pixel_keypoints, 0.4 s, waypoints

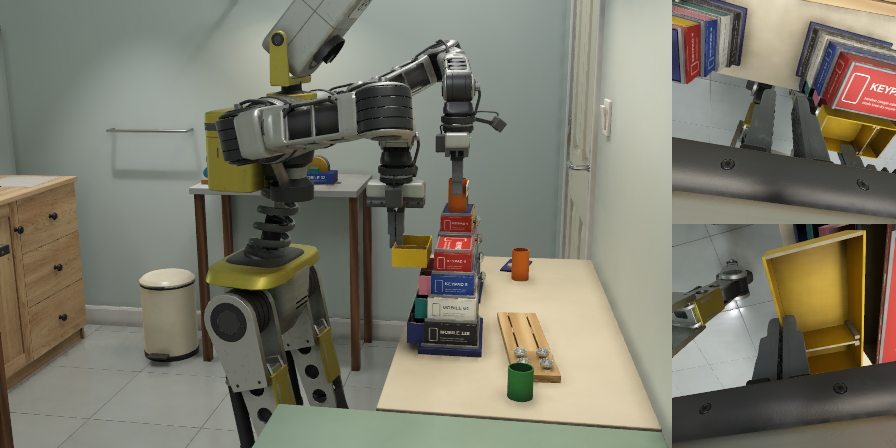R 119 35 1570, 2 98 21, 98 3 -19, 1. L 254 -75 1661, 2 98 21, -19 21 -96, 17. Base. Camera 577, -2 -98 -22

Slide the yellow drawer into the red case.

R562439499557528498565528499 L620360500 B500500500
